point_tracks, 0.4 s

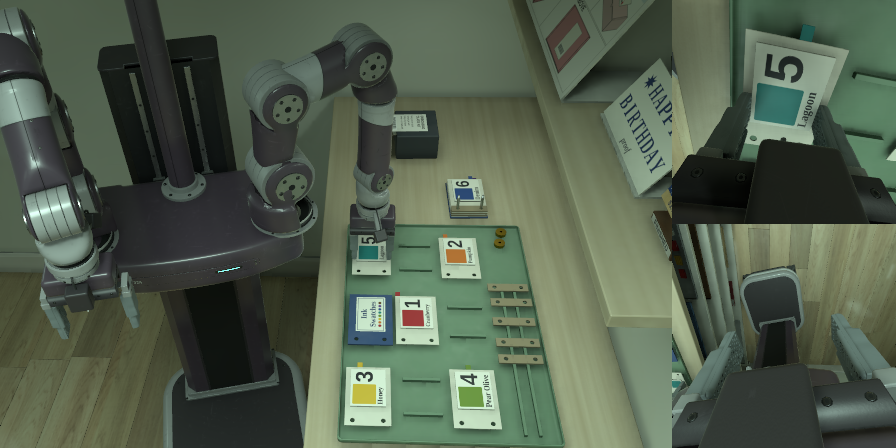R -361 149 1041, 3 73 69, -98 14 -12, 94. L 79 61 1518, 2 73 68, 100 2 -5, 65. Base. Camera 1122, -3 -73 -69
0: (76.1, 267.2, 0.959)
1: (136.6, 314.9, 1.048)
2: (60.1, 326.9, 1.035)
10: (371.7, 210.6, 1.436)
11: (389.9, 251.0, 1.516)
12: (351.5, 250.2, 1.520)
base: (0.000, 0.000, 0.000)

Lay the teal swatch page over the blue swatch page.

0: (75.9, 267.4, 0.959)
1: (136.4, 315.1, 1.048)
2: (59.9, 327.1, 1.035)
10: (389.3, 177.8, 1.421)
11: (406.2, 220.4, 1.501)
12: (368.7, 219.8, 1.505)
